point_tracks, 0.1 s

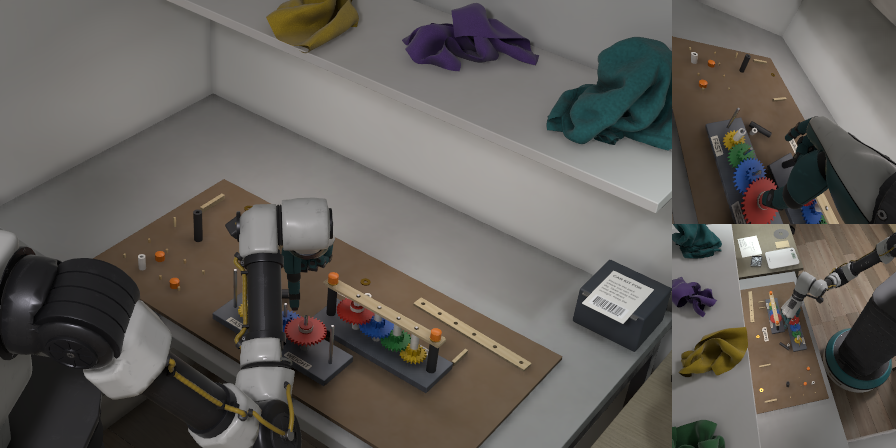R -63 93 1780, -5 80 60, 3 -60 80, 54, tips 15 1 124, 15 97 125, 6 43 74, -10 40 67, -21 39 60. Base. Camera 1263, 5 -80 -60
0: (297.5, 221.1, 1.709)
1: (294.1, 296.8, 1.751)
2: (296.6, 266.9, 1.810)
3: (0.015, 0.001, 0.124)
4: (0.015, 0.097, 0.125)
5: (0.006, 0.043, 0.074)
6: (-0.010, 0.040, 0.067)
7: (-0.021, 0.039, 0.060)
base: (0.000, 0.000, 0.000)

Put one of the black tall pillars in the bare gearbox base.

0: (291.2, 208.3, 1.740)
1: (288.8, 279.7, 1.788)
2: (289.8, 257.1, 1.835)
3: (0.015, 0.013, 0.124)
4: (0.015, 0.083, 0.125)
7: (-0.021, 0.039, 0.059)
